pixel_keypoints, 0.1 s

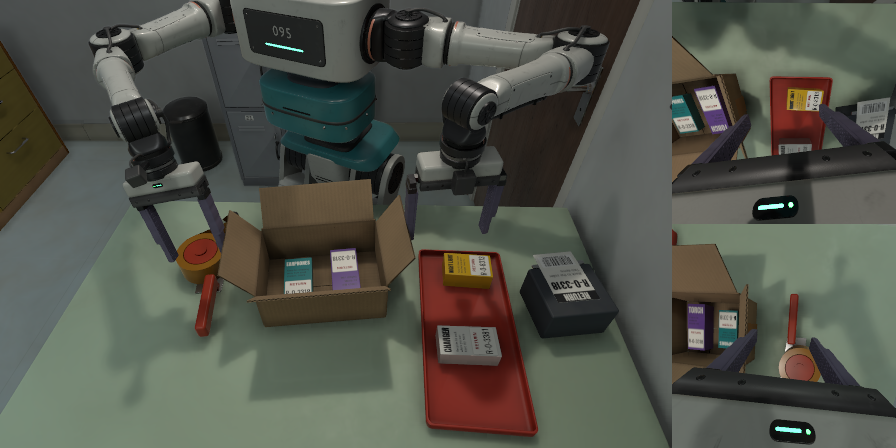R -265 50 808, 22 84 49, -97 15 18, 98. L 209 8 794, 6 70 71, 100 -9 0, 128. Base. Camera 736, -6 -70 -71

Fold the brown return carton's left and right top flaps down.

R350440480404517481347531482 L601419478635490481552501481 B500500500
